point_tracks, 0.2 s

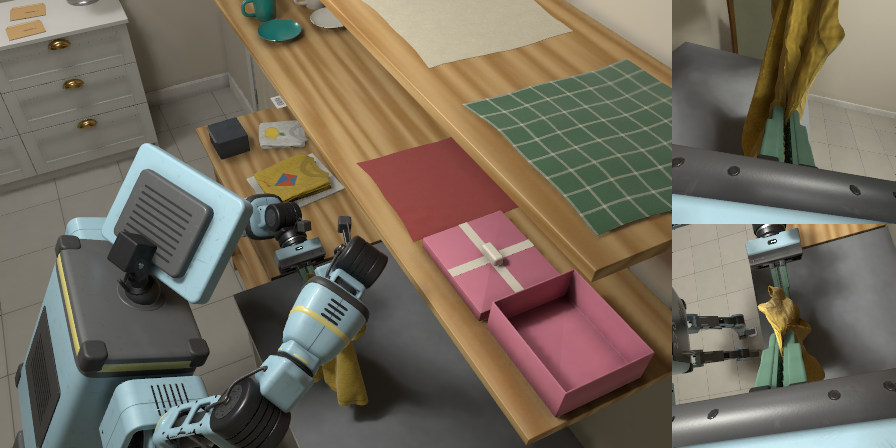R -2 110 1299, -22 22 95, 91 -30 28, 3. L -48 158 1504, 39 84 -38, -91 30 -27, 4. Base. Camera 1449, -2 -71 -71
0: (348.0, 269.0, 1.184)
1: (328.7, 279.8, 1.296)
2: (339.0, 276.1, 1.302)
10: (295.3, 246.7, 1.550)
11: (309.4, 292.7, 1.501)
12: (319.0, 289.3, 1.508)
base: (0.000, 0.000, 0.000)

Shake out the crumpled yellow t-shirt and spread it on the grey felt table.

0: (348.1, 269.0, 1.184)
1: (329.2, 279.5, 1.295)
2: (338.5, 276.1, 1.301)
10: (300.1, 261.6, 1.554)
11: (315.2, 306.0, 1.496)
12: (323.4, 303.1, 1.502)
